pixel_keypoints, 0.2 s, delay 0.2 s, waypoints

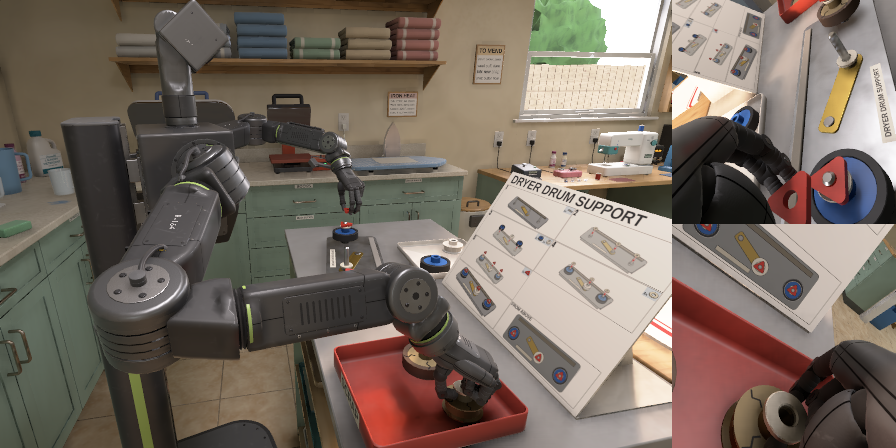R 180 247 551, 1 95 31, 100 1 -6, 10, tips 14 24 91, 15 55 91, 6 38 52, -9 36 47, -18 35 43. L 36 -45 1161, 1 95 32, -56 -26 79, 29, tips 13 -19 104, 20 -61 105, 5 -61 105, -9 -36 47, -18 -35 43. Base. Camera 434, -1 -95 -31

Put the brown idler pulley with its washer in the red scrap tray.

R634652501614762502638763501t500498500i500503500m500500500r500500500l500500500 L511416501507474496514478506t500490498i499505499m500505499r500500500l501501500 B500500500
